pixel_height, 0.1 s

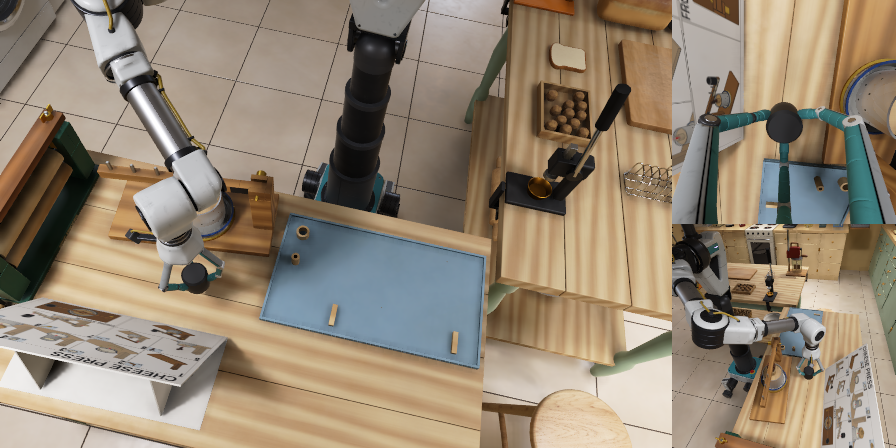R -222 987 394, -1 100 0, 56 0 83, 46, tips 0 -28 198, 25 15 199, -26 15 199. Base. Camera 1079, 7 88 47, 100 -8 0

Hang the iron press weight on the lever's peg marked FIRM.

R175249143500498500485t500531490i460476482m541476482 B500500500
